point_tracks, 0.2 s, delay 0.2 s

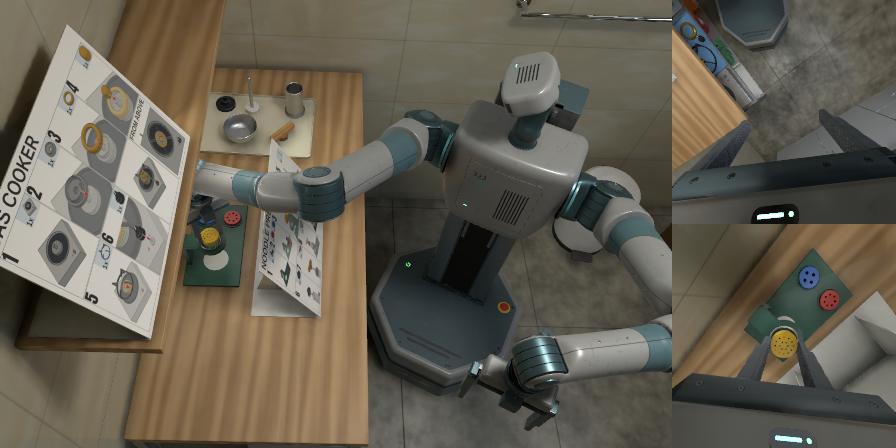R -343 28 1581, -4 54 84, 83 -45 33, 48. L 318 363 1160, -4 54 84, 89 40 -22, 128. Base. Camera 1505, 4 -54 -84
0: (201.7, 208.5, 1.480)
1: (196.9, 239.3, 1.570)
2: (219.7, 227.7, 1.592)
10: (512.4, 387.2, 1.059)
11: (530.8, 423.3, 1.144)
12: (459.9, 388.7, 1.176)
base: (0.000, 0.000, 0.000)

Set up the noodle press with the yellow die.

0: (202.6, 211.5, 1.491)
1: (199.2, 241.1, 1.582)
2: (218.9, 231.1, 1.602)
10: (512.7, 387.4, 1.059)
11: (530.9, 423.5, 1.144)
12: (460.0, 388.8, 1.176)
